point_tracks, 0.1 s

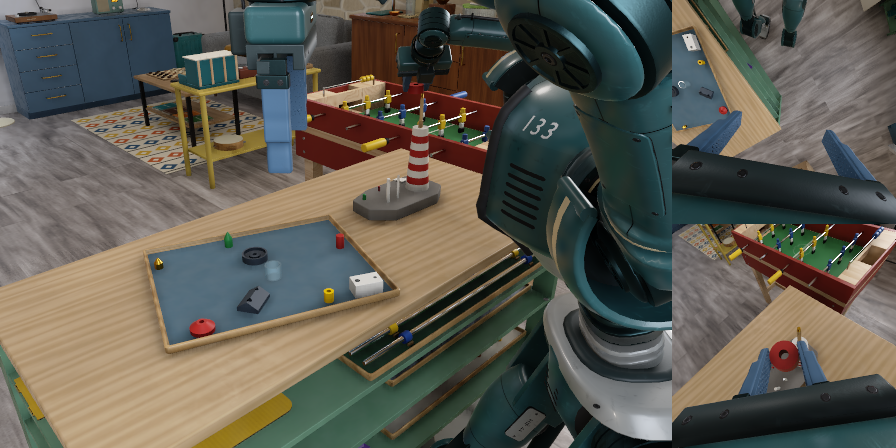R 185 -321 1326, -4 31 95, 100 -6 6, 36. L -44 -83 541, 1 89 45, -6 45 -89, 110. Base. Camera 622, -1 -89 -45
0: (424.6, 53.2, 1.212)
1: (402.9, 84.7, 1.324)
2: (426.9, 83.5, 1.327)
10: (281.7, -0.6, 0.486)
11: (278.1, 159.8, 0.483)
12: (296.2, 115.7, 0.599)
base: (0.000, 0.000, 0.000)

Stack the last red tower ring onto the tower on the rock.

0: (432.2, 53.3, 1.222)
1: (419.6, 83.8, 1.336)
2: (428.5, 83.6, 1.336)
10: (281.6, -0.7, 0.486)
11: (278.0, 159.7, 0.483)
12: (296.2, 115.6, 0.599)
